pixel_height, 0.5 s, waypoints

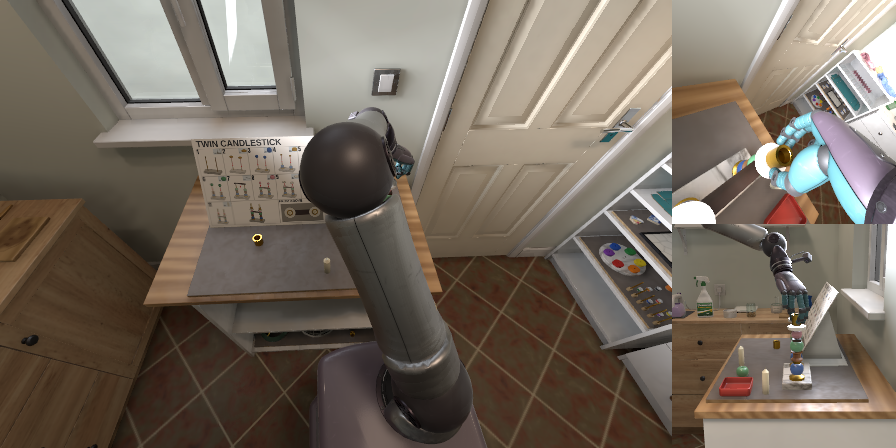R 165 528 602, -2 100 0, 86 2 51, 34, tips 15 22 124, 23 71 125, 6 72 125, -10 41 66, -21 39 59. Base. Head -4 52. Camera 753, 0 78 62, 100 0 0

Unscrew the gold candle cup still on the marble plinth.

R389175226499627498493t500500501i500493500m500493500r500500500l500500500 B500500500
